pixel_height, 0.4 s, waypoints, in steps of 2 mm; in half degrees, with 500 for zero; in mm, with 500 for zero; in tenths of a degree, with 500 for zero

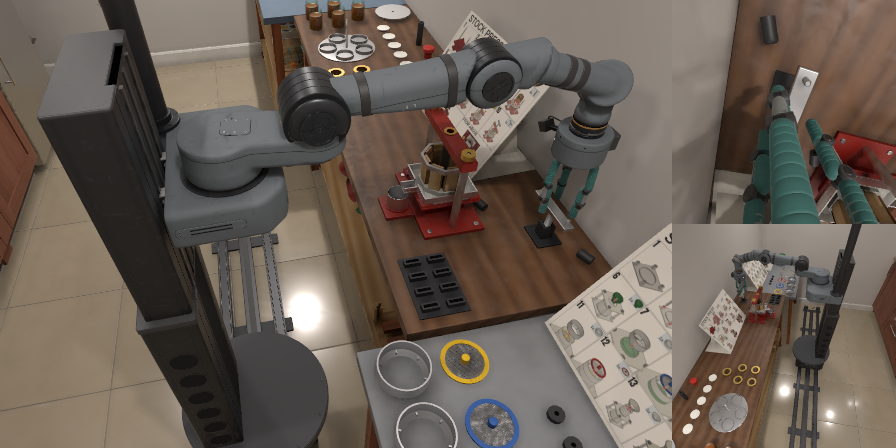R 482 745 775, 5 100 1, -31 2 -95, 56. Base. Camera 1648, -1 72 69, 100 1 0

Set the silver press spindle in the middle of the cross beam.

R556209443501500499500 B500500500
